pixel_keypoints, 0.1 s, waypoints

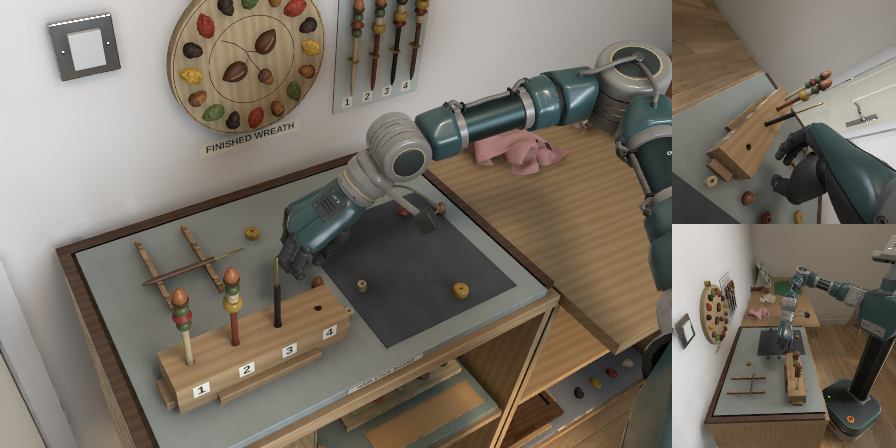R -40 58 940, -24 57 79, -80 34 -49, 20, tips 15 30 124, 24 65 126, 7 64 125, -10 40 66, -21 39 60. Base. Camera 785, 5 -74 -67

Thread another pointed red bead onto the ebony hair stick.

R487470523483538519459554518t500500500i500501500m500500501r500499499l500500500 B500500500
